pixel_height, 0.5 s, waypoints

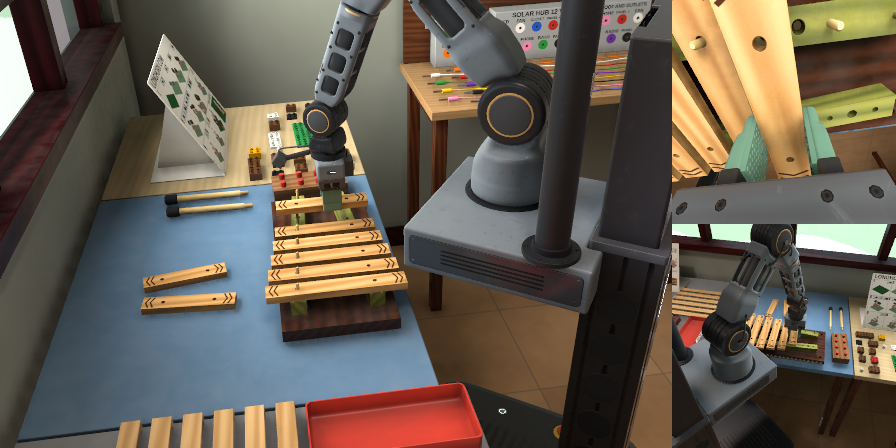R -46 699 1260, 0 100 0, -12 0 99, 35. Base. Camera 805, -3 52 86, 100 5 0

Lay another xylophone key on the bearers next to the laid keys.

R331208082500501500465 B500500500
